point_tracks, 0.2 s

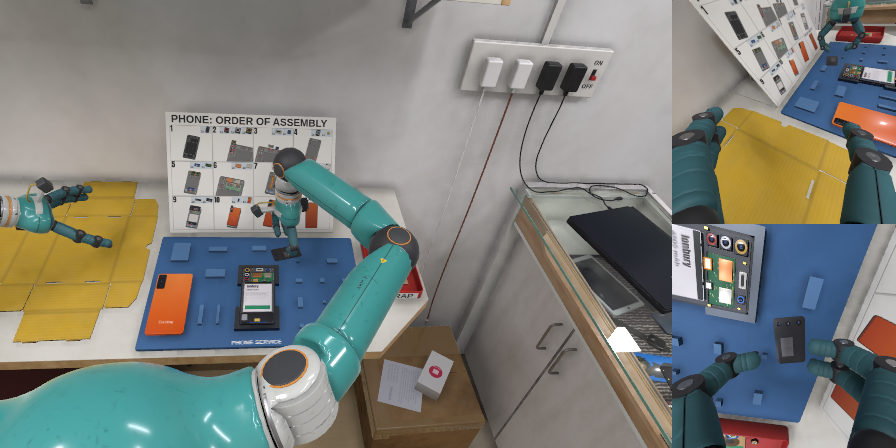R -123 49 1146, -11 74 66, -35 -65 68, 46, tips 0 -32 130, 12 31 131, -12 31 131. L -514 -14 994, 60 5 80, 54 72 -45, 126, tips 0 75 145, 12 -74 147, -12 -74 147. Base. Camera 849, 11 -75 -65
0: (286.8, 205.1, 1.067)
1: (288.5, 252.2, 1.124)
2: (281.2, 233.9, 1.169)
3: (0.000, -0.032, 0.130)
4: (0.012, 0.031, 0.131)
5: (-0.012, 0.031, 0.131)
10: (28.9, 212.1, 0.898)
11: (103.2, 241.5, 0.961)
12: (82.2, 192.5, 1.026)
13: (0.000, 0.075, 0.145)
14: (0.012, -0.074, 0.147)
15: (-0.012, -0.074, 0.147)
base: (0.000, 0.000, 0.000)

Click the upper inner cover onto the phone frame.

0: (287.7, 207.2, 1.084)
1: (289.5, 253.4, 1.141)
2: (282.2, 235.1, 1.186)
10: (28.9, 212.5, 0.898)
11: (103.2, 241.9, 0.961)
12: (82.2, 192.9, 1.027)
